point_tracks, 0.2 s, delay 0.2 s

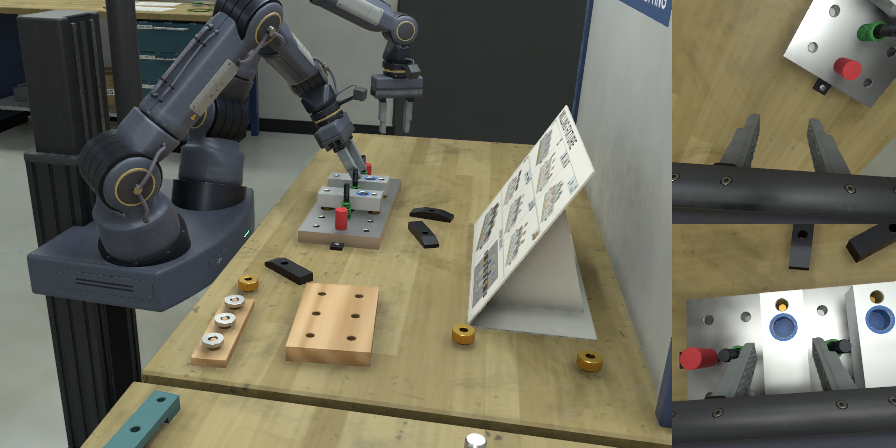R 47 -116 1556, 48 85 24, -20 37 -91, 54. L 136 -225 1685, -2 93 37, -97 6 -22, 46. Base. Camera 559, 1 -93 -38
0: (330.1, 120.0, 1.527)
1: (359.7, 164.0, 1.589)
2: (353.8, 174.4, 1.522)
10: (396.2, 74.6, 1.641)
11: (379.8, 126.8, 1.678)
12: (406.8, 125.8, 1.693)
base: (0.000, 0.000, 0.000)

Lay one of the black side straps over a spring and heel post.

0: (324.6, 94.6, 1.454)
1: (352.5, 144.8, 1.510)
2: (343.4, 153.5, 1.452)
10: (401.8, 86.8, 1.578)
11: (384.7, 140.8, 1.616)
12: (412.7, 139.6, 1.630)
